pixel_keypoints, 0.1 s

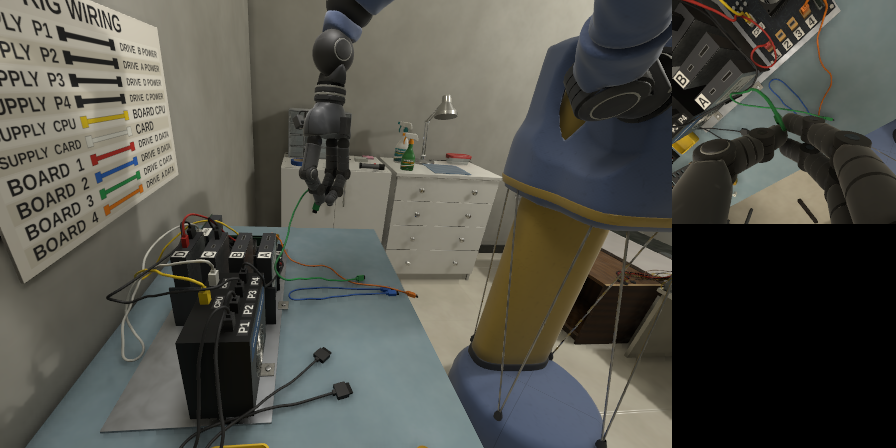R -28 -60 620, -9 96 25, 60 -15 79, 0, tips 0 -8 175, 15 7 178, -15 6 177. Base. Camera 1231, 7 -91 -41

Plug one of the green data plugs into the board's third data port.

R489366523482456516489454512t500502499i500497498m500500500 B500500500
